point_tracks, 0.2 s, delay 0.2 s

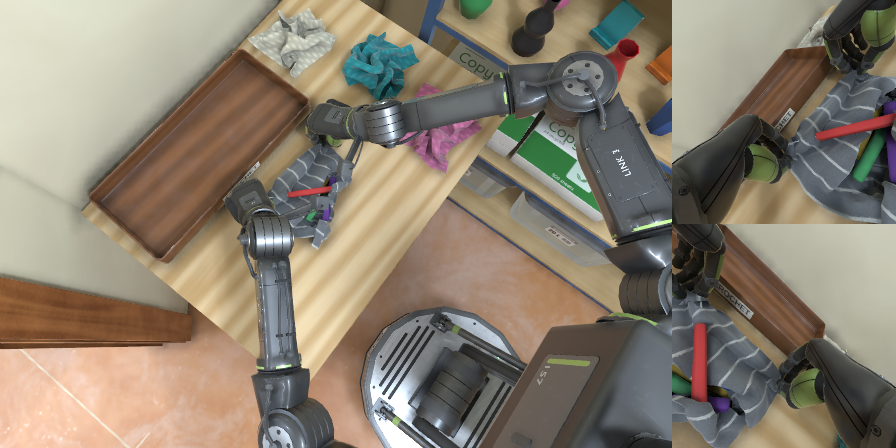R -26 -173 972, -7 22 97, -85 -52 5, 0, tips 15 43 122, 21 56 124, 4 54 123, -13 52 121, -27 54 109. L -150 -31 926, -4 22 97, 49 85 -17, 0, tips 16 -44 122, 21 -57 125, 4 -54 124, -12 -52 122, -27 -54 109. Base. Camera 933, 1 -25 -97
0: (325.6, 116.5, 0.855)
1: (326.6, 144.1, 0.971)
2: (318.5, 139.3, 0.972)
3: (0.015, 0.043, 0.122)
4: (0.021, 0.056, 0.124)
5: (0.004, 0.054, 0.123)
6: (-0.013, 0.052, 0.121)
7: (-0.027, 0.054, 0.109)
10: (252.8, 190.5, 0.809)
11: (263.1, 211.8, 0.924)
12: (258.6, 203.4, 0.928)
13: (0.016, -0.044, 0.122)
14: (0.021, -0.057, 0.125)
15: (0.004, -0.054, 0.124)
16: (-0.012, -0.052, 0.122)
17: (-0.027, -0.054, 0.109)
base: (0.000, 0.000, 0.000)

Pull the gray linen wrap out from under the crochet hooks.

0: (324.2, 117.4, 0.862)
1: (325.3, 144.3, 0.978)
2: (317.3, 139.5, 0.979)
3: (0.017, 0.048, 0.120)
4: (0.020, 0.050, 0.122)
5: (0.004, 0.055, 0.123)
6: (-0.013, 0.053, 0.121)
10: (252.0, 190.7, 0.815)
11: (262.4, 212.0, 0.931)
12: (257.9, 203.6, 0.934)
13: (0.017, -0.051, 0.119)
14: (0.020, -0.051, 0.123)
15: (0.004, -0.053, 0.123)
16: (-0.012, -0.053, 0.122)
17: (-0.027, -0.053, 0.109)
